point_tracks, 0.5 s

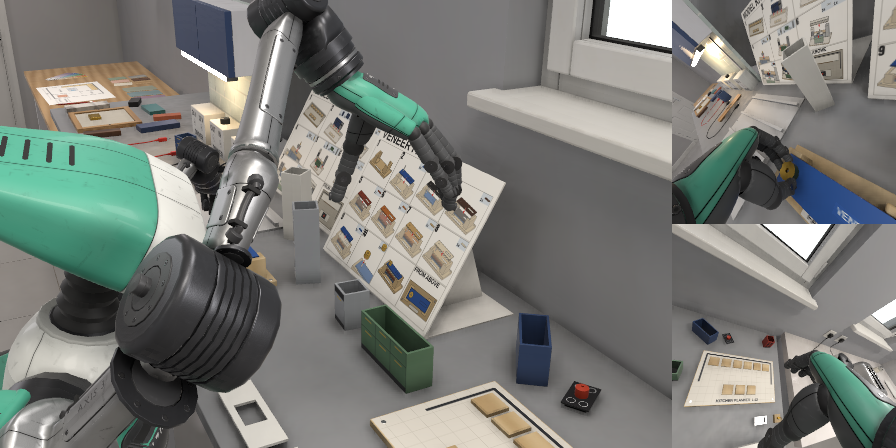R 60 -34 812, 1 92 38, 100 2 -7, 96, tips 15 -12 123, 21 106 124, 4 106 125, -13 107 122, -28 104 102. L -232 9 1597, 1 92 38, -11 38 -92, 18, tips 15 -31 124, 24 -64 125, 6 -62 124, -10 -40 63, -21 -39 57. Base. Camera 685, -1 -92 -38
0: (393.1, 79.9, 0.766)
1: (337.1, 190.7, 0.816)
2: (445.5, 192.0, 0.808)
3: (0.015, -0.012, 0.123)
4: (0.021, 0.106, 0.124)
5: (0.004, 0.106, 0.125)
6: (-0.013, 0.107, 0.122)
7: (-0.028, 0.104, 0.102)
10: (221.2, 173.6, 1.551)
11: (222.9, 231.0, 1.580)
12: (227.2, 224.1, 1.615)
13: (0.015, -0.031, 0.124)
14: (0.024, -0.064, 0.125)
15: (0.006, -0.062, 0.124)
16: (-0.010, -0.040, 0.063)
17: (-0.021, -0.039, 0.057)
base: (0.000, 0.000, 0.000)

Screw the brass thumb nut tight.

0: (393.0, 80.0, 0.766)
1: (337.0, 190.8, 0.816)
2: (445.4, 192.1, 0.808)
10: (220.8, 173.0, 1.550)
11: (221.9, 228.8, 1.587)
12: (227.7, 225.1, 1.605)
13: (0.018, -0.063, 0.110)
14: (0.021, -0.045, 0.119)
15: (0.005, -0.048, 0.118)
16: (-0.010, -0.040, 0.058)
17: (-0.021, -0.040, 0.053)
